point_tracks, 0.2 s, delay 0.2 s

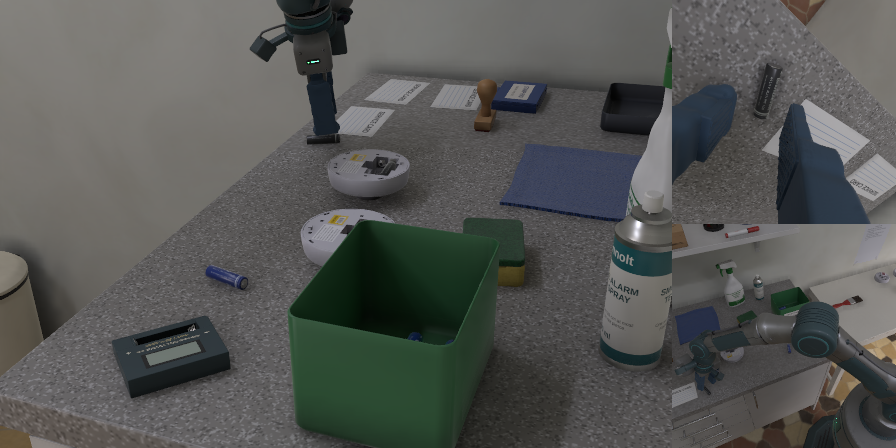R -16 -168 1195, 13 70 71, -5 -71 71, 36. Camera 443, -3 -89 -45
0: (311.7, 38.7, 1.110)
1: (325.0, 120.4, 1.175)
2: (323.5, 97.1, 1.215)

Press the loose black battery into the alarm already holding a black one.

0: (311.3, 40.6, 1.110)
1: (324.9, 122.0, 1.175)
2: (323.3, 98.6, 1.215)
